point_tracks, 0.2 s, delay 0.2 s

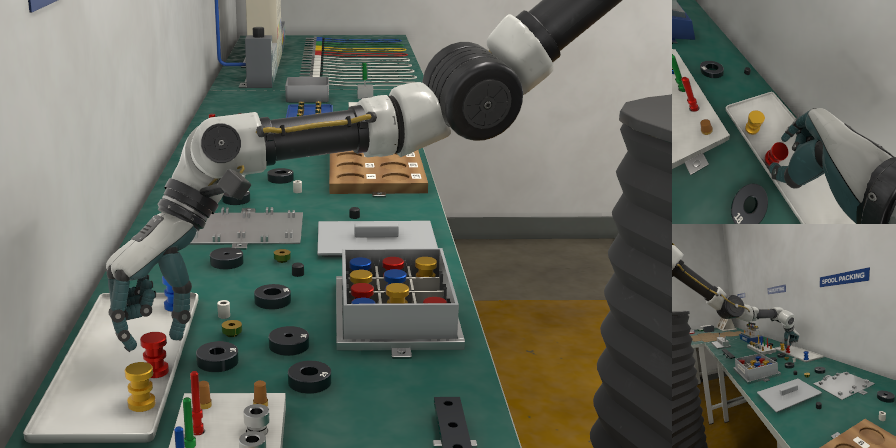R -212 127 1092, 9 98 16, -87 15 -47, 24, tips 15 20 124, 15 74 125, 6 43 74, -10 40 66, -22 39 59. Base. Camera 551, 0 -94 -35
0: (139.3, 231.2, 1.073)
1: (169.7, 329.5, 1.102)
2: (133.1, 337.3, 1.082)
3: (0.015, 0.020, 0.124)
4: (0.015, 0.074, 0.125)
5: (0.006, 0.043, 0.074)
6: (-0.010, 0.040, 0.066)
7: (-0.022, 0.039, 0.059)
base: (0.000, 0.000, 0.000)

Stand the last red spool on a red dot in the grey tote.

0: (139.3, 231.8, 1.073)
1: (167.1, 330.6, 1.101)
2: (135.4, 337.4, 1.083)
3: (0.015, 0.024, 0.124)
4: (0.015, 0.070, 0.125)
